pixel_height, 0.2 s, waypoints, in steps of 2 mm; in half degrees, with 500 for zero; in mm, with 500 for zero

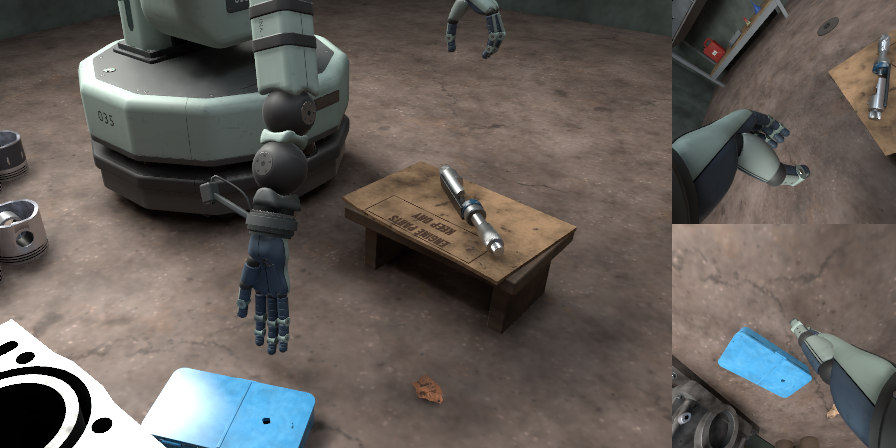R -125 521 611, -40 34 -85, 28 93 24, 25, tips 47 87 62, 22 120 82, 4 129 86, -15 122 81. L 228 318 1080, -8 99 -6, -90 -5 43, 47, tips 13 -9 104, 17 -69 105, 3 -69 105, -10 -69 103. Camera 624, 0 53 85, 100 0 0

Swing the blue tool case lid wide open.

R240325051506476516501i500500500m500501500r500500500 L469048153500500500499t500500500i500500500m500499500r500500500
